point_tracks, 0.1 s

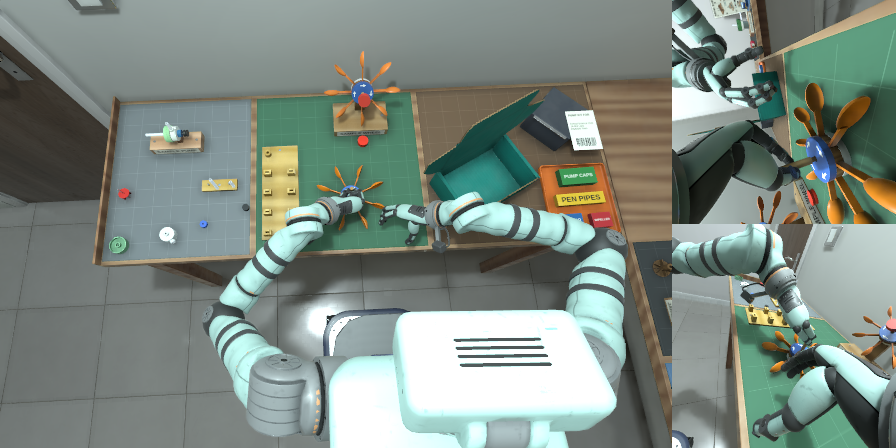R 147 17 927, -25 53 81, -76 -63 18, 66, tips 12 0 104, 18 79 106, 4 79 106. L 39 -84 957, 6 -56 83, -100 -2 6, 0, tips 14 -31 104, 14 -48 106, 5 -38 54. Base. Camera 967, 0 -27 -96
0: (415.2, 201.9, 0.830)
1: (408.3, 241.0, 0.920)
2: (381.0, 218.9, 0.935)
3: (0.012, 0.000, 0.104)
4: (0.018, 0.079, 0.106)
5: (0.004, 0.079, 0.106)
10: (348.8, 215.6, 0.858)
11: (346.4, 190.1, 0.958)
12: (354.3, 190.2, 0.956)
13: (0.014, -0.031, 0.104)
14: (0.014, -0.048, 0.106)
15: (0.005, -0.038, 0.054)
base: (0.000, 0.000, 0.000)

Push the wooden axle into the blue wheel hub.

0: (415.1, 201.9, 0.830)
1: (408.4, 241.1, 0.920)
2: (380.9, 218.9, 0.935)
4: (0.018, 0.079, 0.105)
5: (0.004, 0.078, 0.106)
10: (348.2, 216.2, 0.863)
11: (345.9, 190.9, 0.963)
12: (353.7, 191.0, 0.962)
13: (0.015, -0.036, 0.102)
14: (0.014, -0.043, 0.104)
